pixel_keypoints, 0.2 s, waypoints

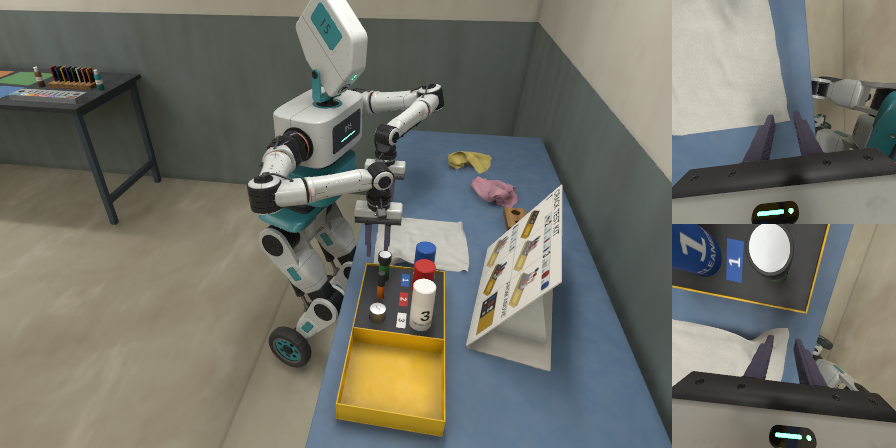R 122 83 1351, 3 81 59, -99 -7 13, 38. L 160 -58 1559, 1 85 52, -98 -9 16, 35. Base. Camera 888, -1 -82 -57

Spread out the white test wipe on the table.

R541498507548547507531545507 L547433507538479507554481507 B500500500
